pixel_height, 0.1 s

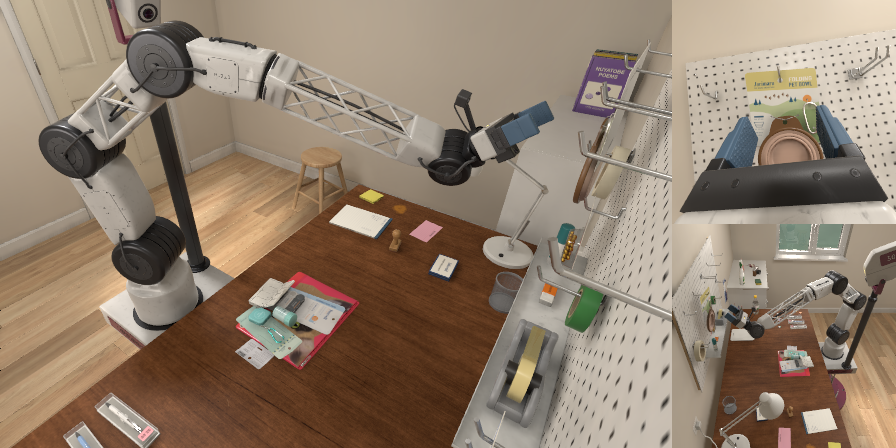R 364 251 684, 57 -65 -50, -65 1 -76, 73. Camera 901, 1 58 81, 100 -1 0

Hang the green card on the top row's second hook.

R511118642510500515518
